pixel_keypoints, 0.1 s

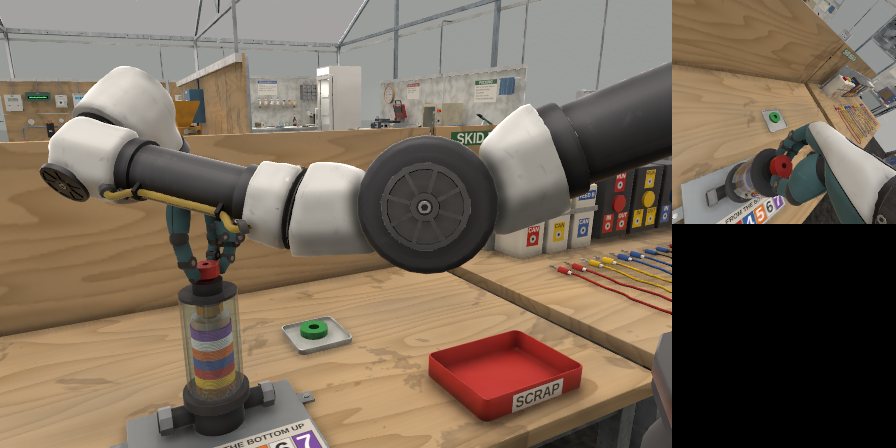R -170 56 597, 1 97 24, 44 -22 87, 25, tips 15 27 124, 24 67 125, 6 67 125, -10 40 63, -21 40 56. Base. Camera 413, -1 -97 -24

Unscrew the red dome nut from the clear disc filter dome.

R361425499364568507375556490t501515496i498490498m500492498r500500498l501500499 B500500500
